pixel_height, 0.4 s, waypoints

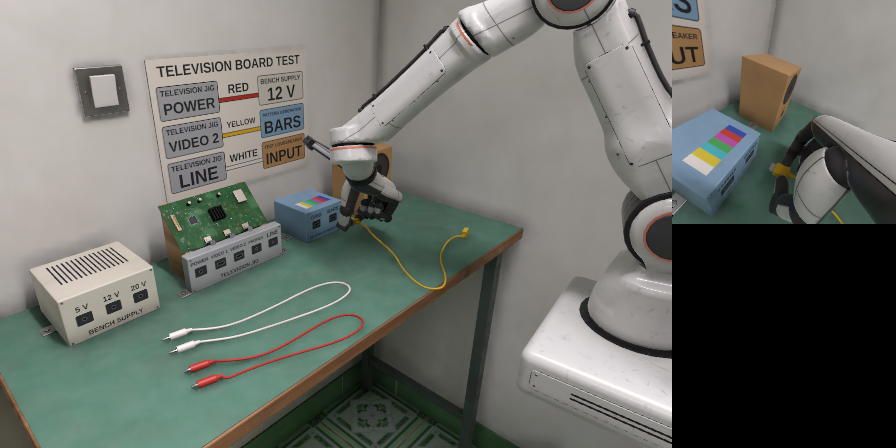R 43 465 1020, -23 95 20, 64 -1 77, 6, tips 25 47 154, 26 84 157, 9 63 94, -14 60 83, -31 58 75. Base. Camera 508, 0 41 91, 100 0 0

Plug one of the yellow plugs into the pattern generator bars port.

R347226033501514501494t501504498i501496498m500501496r499501496l500501498
